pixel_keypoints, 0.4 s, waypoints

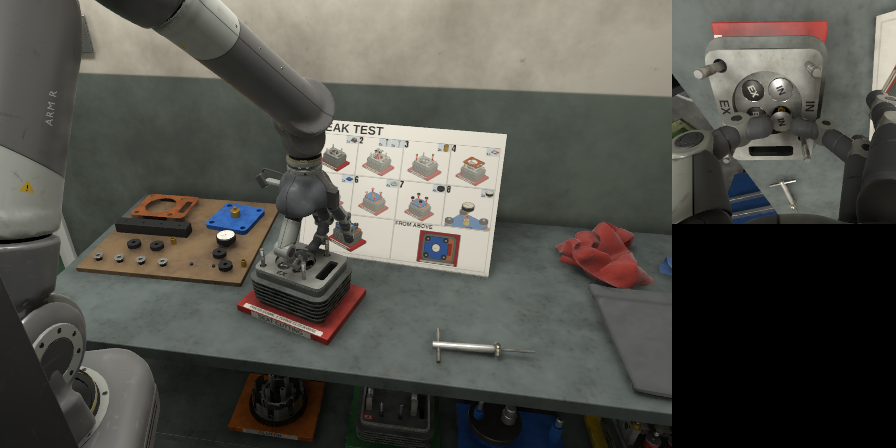R -52 58 901, 0 86 52, 53 -44 72, 17, tips 0 -24 158, 30 100 174, 0 17 160, -30 99 174. Base. Camera 622, 0 -86 -52

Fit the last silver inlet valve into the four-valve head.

R469461499465553497478536503t500496500i500501500m500504500r500500500 B500500501
